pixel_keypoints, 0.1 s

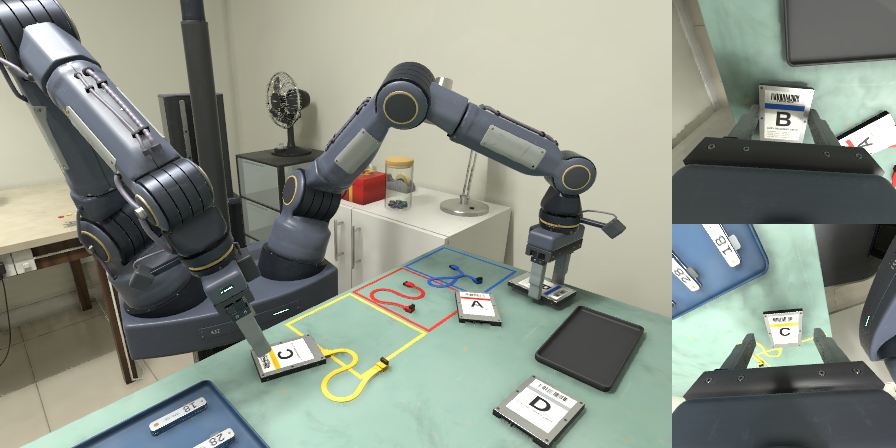R -120 150 585, 32 83 45, -40 -31 86, 84. L 407 119 783, 1 94 35, -83 21 -53, 69. Camera 1262, -1 -94 -35

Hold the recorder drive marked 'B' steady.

R379556500426684500409626500 L711497489686593497713578482
